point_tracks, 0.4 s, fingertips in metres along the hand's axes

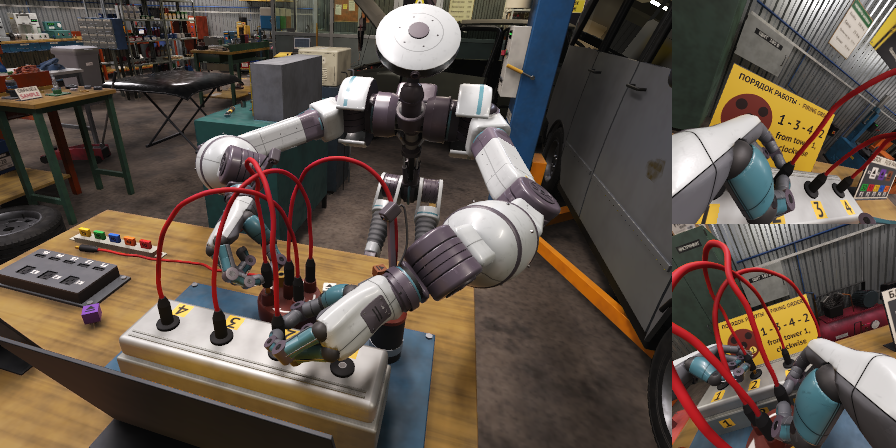R -121 101 663, 56 82 -11, -62 33 -71, 5, tips 25 36 134, 27 68 136, 9 56 78. L -81 152 540, -86 29 42, 28 -44 86, 3, tips 24 -40 134, 27 -72 136, 9 -56 79. Base. Camera 536, 2 -88 -47
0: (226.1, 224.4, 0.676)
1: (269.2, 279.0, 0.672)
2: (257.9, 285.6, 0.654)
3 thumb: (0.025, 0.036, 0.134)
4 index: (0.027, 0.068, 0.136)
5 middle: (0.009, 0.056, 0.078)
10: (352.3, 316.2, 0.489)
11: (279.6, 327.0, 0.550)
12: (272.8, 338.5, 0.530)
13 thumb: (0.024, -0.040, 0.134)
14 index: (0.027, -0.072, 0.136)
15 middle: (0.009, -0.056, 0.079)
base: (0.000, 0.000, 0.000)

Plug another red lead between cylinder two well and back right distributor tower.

0: (226.6, 229.2, 0.681)
1: (268.2, 284.2, 0.674)
2: (259.4, 289.5, 0.660)
3 thumb: (0.025, 0.046, 0.129)
4 index: (0.029, 0.059, 0.131)
5 middle: (0.009, 0.056, 0.079)
10: (352.0, 321.9, 0.493)
11: (279.5, 332.8, 0.553)
12: (273.7, 342.7, 0.536)
13 thumb: (0.027, -0.059, 0.123)
14 index: (0.031, -0.055, 0.126)
